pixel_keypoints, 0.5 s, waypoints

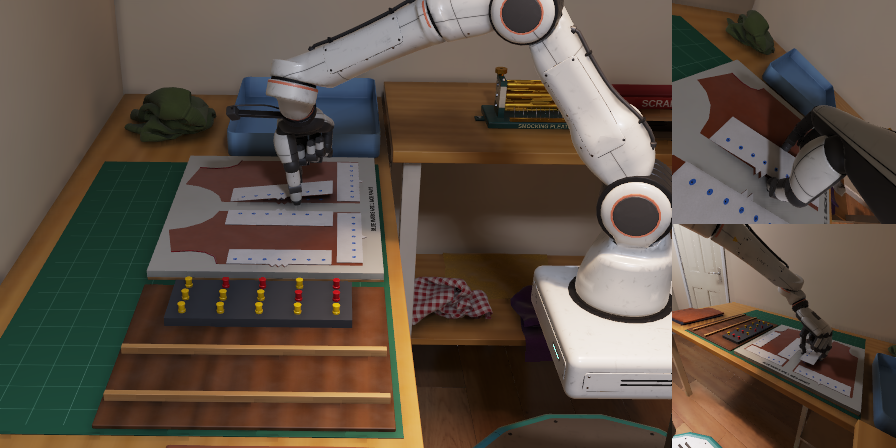R -77 -75 1780, 6 89 46, 0 -46 89, 35, tips 22 27 177, 21 104 178, 9 64 89, -14 61 79, -31 60 72. Base. Camera 785, 1 -89 -46

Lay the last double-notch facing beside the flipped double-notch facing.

R455357500460452499461432502t500496500i500504500m500500500r500500500l501500500 B500500500
